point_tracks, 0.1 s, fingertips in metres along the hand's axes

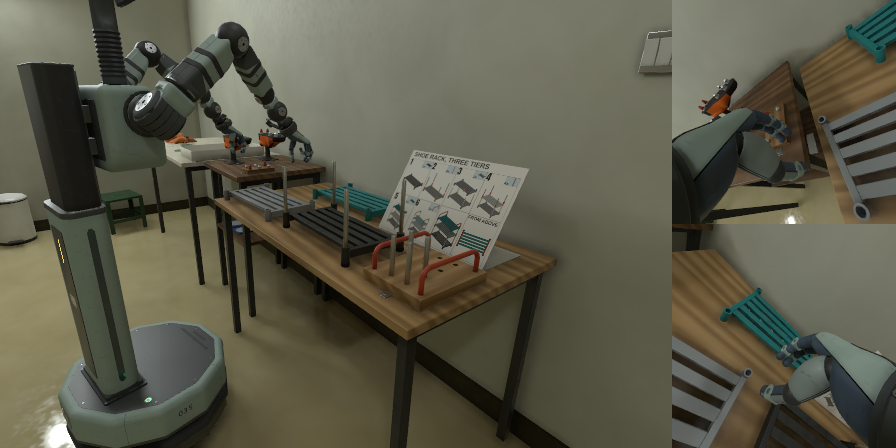R -139 -245 1407, -7 92 38, 87 -13 48, 39, tips 13 13 105, 20 65 106, 5 65 105, -8 34 55. L -434 -325 1641, 7 96 27, -52 27 -81, 40, tips 13 -13 104, 20 -65 105, 5 -66 106, -8 -34 56. Base. Camera 1147, 1 -94 -33
0: (299.6, 126.3, 1.361)
1: (291.3, 158.9, 1.393)
2: (305.6, 158.1, 1.421)
3 thumb: (0.013, 0.013, 0.105)
4 index: (0.020, 0.065, 0.106)
5 middle: (0.005, 0.065, 0.105)
6 ring: (-0.008, 0.034, 0.055)
10: (233.1, 121.9, 1.608)
11: (232.1, 150.6, 1.617)
12: (242.0, 149.1, 1.665)
13 thumb: (0.013, -0.013, 0.104)
14 index: (0.020, -0.065, 0.105)
15 middle: (0.005, -0.066, 0.106)
16 ring: (-0.008, -0.034, 0.056)
base: (0.000, 0.000, 0.000)

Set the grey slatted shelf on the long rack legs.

0: (302.0, 131.1, 1.368)
1: (293.5, 162.9, 1.409)
2: (308.6, 162.4, 1.429)
6 ring: (-0.008, 0.034, 0.056)
10: (230.0, 128.1, 1.612)
11: (230.5, 156.7, 1.619)
12: (239.2, 154.9, 1.671)
13 thumb: (0.012, -0.013, 0.104)
16 ring: (-0.008, -0.033, 0.056)
